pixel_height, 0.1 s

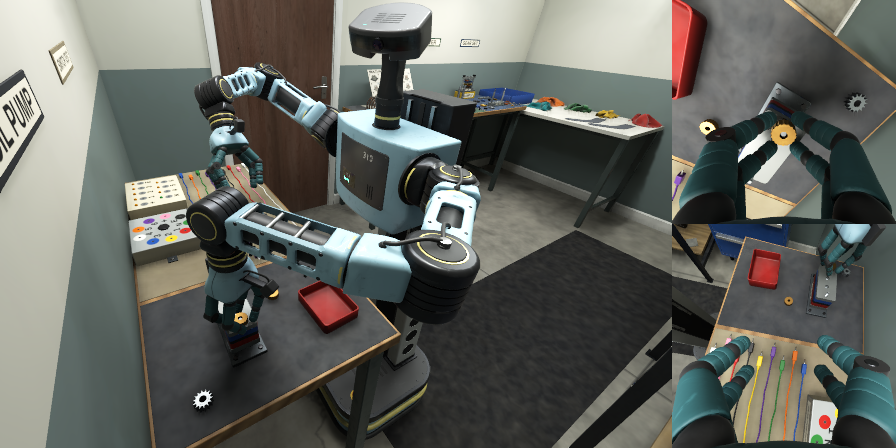R -217 336 681, 30 82 -49, -74 -12 -66, 69, tips 19 -43 131, 19 43 131, -19 43 131, -19 -43 131. L -156 461 382, 0 100 0, -46 0 -89, 14, tips 19 15 131, 19 -15 131, -19 -15 131, -19 14 131. Base. Camera 546, 3 54 84, 100 -5 0

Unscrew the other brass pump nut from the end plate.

R239183210500500500501t500500500i500500500m500500500r500500500 L239316085500581500499t500500500i500501500m500500500r500501500 B500500500
